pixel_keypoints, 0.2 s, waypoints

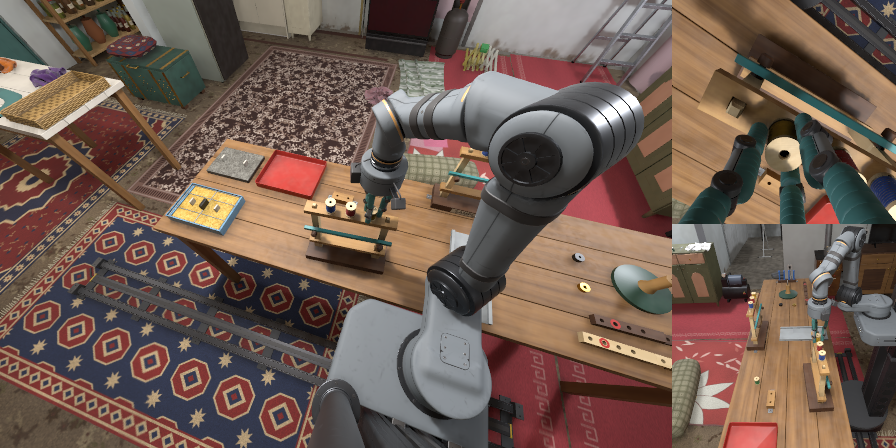R 102 -31 664, -1 52 86, -50 74 -45, 30. Base. Camera 854, 0 -52 -86

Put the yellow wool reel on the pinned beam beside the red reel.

R541441501539471504530494496 B500500500
